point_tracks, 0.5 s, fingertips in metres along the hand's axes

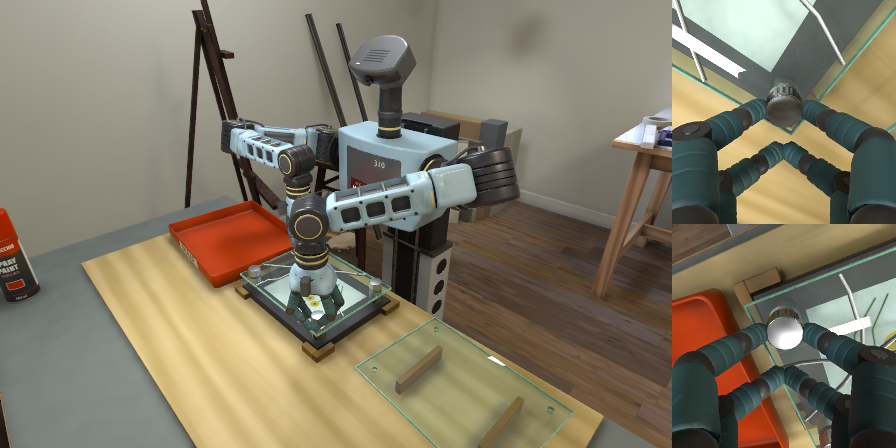R -88 48 1043, 2 89 46, 38 42 -83, 22, tips 19 -18 130, 19 20 131, -19 6 126, -19 -5 127. L -40 185 780, 2 89 46, 97 10 -23, 21, tips 18 19 130, 19 -19 131, -19 -6 126, -19 5 127. Base. Camera 613, -2 -88 -47
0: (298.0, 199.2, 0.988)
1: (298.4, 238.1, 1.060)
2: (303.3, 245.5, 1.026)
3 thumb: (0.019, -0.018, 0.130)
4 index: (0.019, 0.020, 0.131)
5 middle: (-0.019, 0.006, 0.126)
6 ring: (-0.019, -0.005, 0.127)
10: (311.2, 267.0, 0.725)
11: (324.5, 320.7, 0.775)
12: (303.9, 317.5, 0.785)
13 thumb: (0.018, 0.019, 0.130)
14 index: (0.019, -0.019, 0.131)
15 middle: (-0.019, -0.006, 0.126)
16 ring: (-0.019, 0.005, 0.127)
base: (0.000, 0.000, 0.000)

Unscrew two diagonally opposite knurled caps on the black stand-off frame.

0: (298.3, 198.0, 0.996)
1: (303.3, 234.8, 1.076)
2: (299.5, 245.4, 1.029)
3 thumb: (0.019, -0.026, 0.131)
4 index: (0.019, 0.027, 0.131)
5 middle: (-0.019, 0.016, 0.128)
6 ring: (-0.019, -0.016, 0.128)
10: (306.9, 265.9, 0.729)
11: (320.2, 323.8, 0.768)
12: (300.7, 311.3, 0.801)
13 thumb: (0.018, 0.026, 0.131)
14 index: (0.019, -0.026, 0.131)
15 middle: (-0.019, -0.016, 0.128)
16 ring: (-0.019, 0.016, 0.128)
